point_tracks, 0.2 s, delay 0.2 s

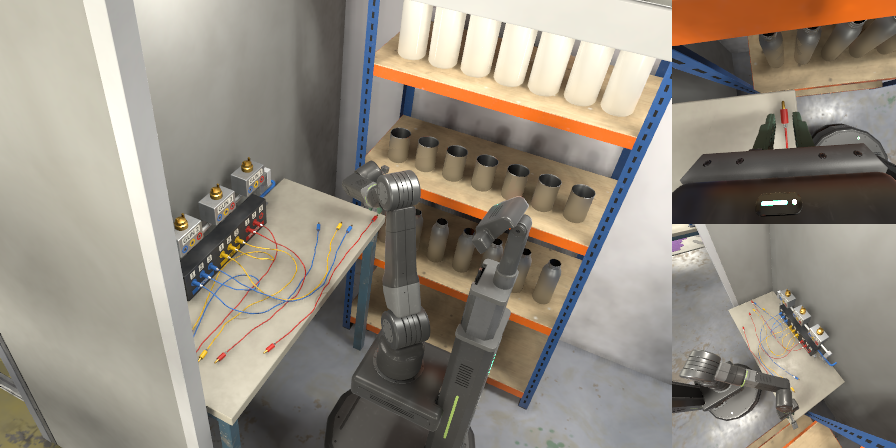R 145 -57 2202, 14 49 86, 87 36 -35, 24. Base. Camera 2256, 4 -75 -66
0: (371.5, 190.0, 2.099)
1: (369.1, 205.5, 2.210)
2: (379.7, 209.7, 2.194)
base: (0.000, 0.000, 0.000)

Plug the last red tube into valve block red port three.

0: (371.1, 191.2, 2.102)
1: (368.7, 206.5, 2.212)
2: (379.3, 210.7, 2.197)
